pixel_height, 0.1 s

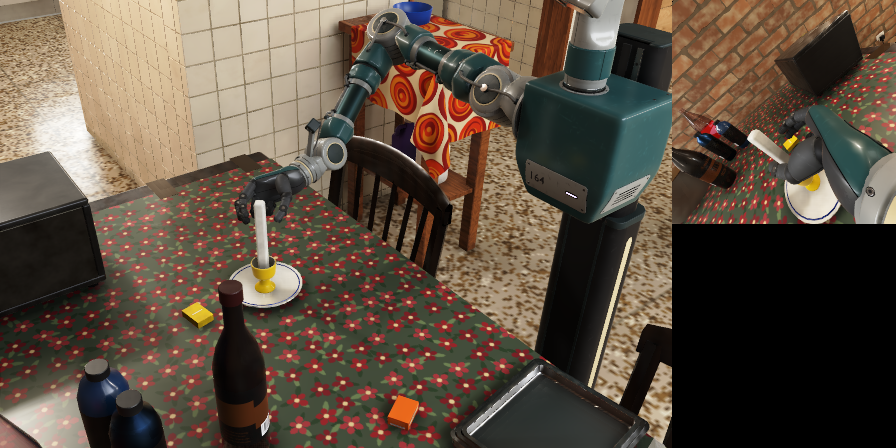R -143 697 1116, -8 27 -96, -100 1 9, 47, tips 15 16 124, 23 78 126, 6 78 125, -10 41 65, -21 39 59. Camera 856, 0 54 84, 100 0 0

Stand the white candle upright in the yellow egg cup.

R264199173500500500507t500496500i500504500m500504500r500500500l501500501
